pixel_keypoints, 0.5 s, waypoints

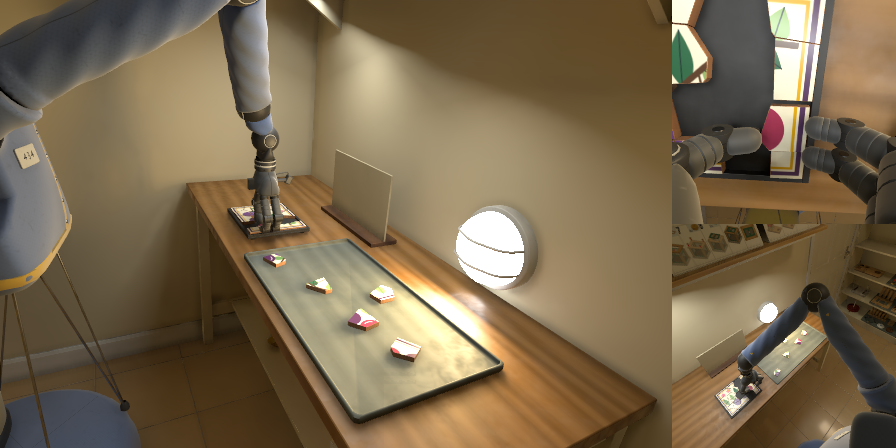R -213 9 1269, -7 93 37, 46 36 -81, 37, tips 0 -32 159, 15 28 160, -15 28 160. Base. Camera 519, 7 -93 -37

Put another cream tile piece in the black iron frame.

R429436492426488496432500488t500494501i500507501m500507501 B500500500
